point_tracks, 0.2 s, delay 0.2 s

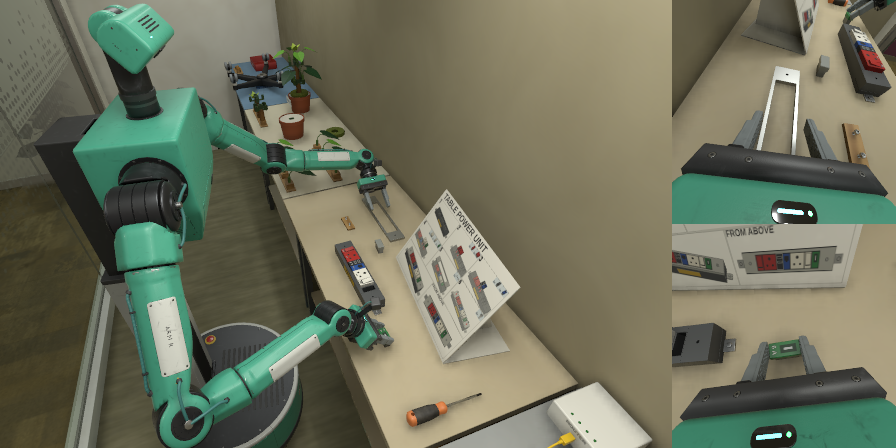R 133 301 1065, 68 36 64, 39 56 -73, 43. L 172 -72 1521, 28 92 -28, -95 22 -24, 60. Base. Camera 942, -4 -78 -62
0: (355.0, 324.0, 0.988)
1: (377.8, 323.6, 1.088)
2: (388.8, 341.2, 1.042)
10: (369.3, 177.9, 1.555)
11: (369.2, 206.9, 1.511)
12: (387.9, 202.7, 1.530)
base: (0.000, 0.000, 0.000)

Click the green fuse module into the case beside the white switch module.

0: (354.8, 319.0, 0.976)
1: (378.7, 320.4, 1.072)
2: (388.2, 335.2, 1.033)
